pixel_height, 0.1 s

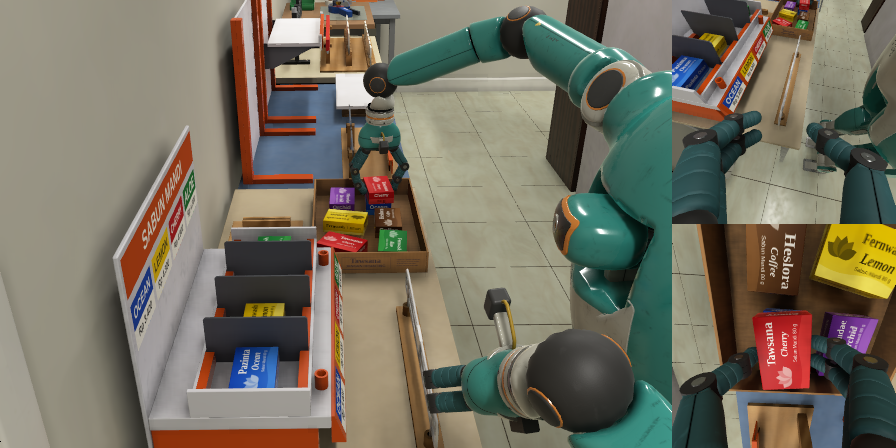R 88 625 1363, 0 100 0, -99 0 -12, 51, tips 0 -34 145, 12 34 146, -12 34 146. L 139 480 547, -13 66 74, 98 -1 18, 49, tips 0 34 146, 12 -33 147, -12 -33 147. Base. Camera 683, 0 47 88, 100 1 0

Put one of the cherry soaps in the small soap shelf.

R378182061500500500485t500508498i500493499m500493499 L473383203500500500501t500501500i500499500m500499500 B500500500
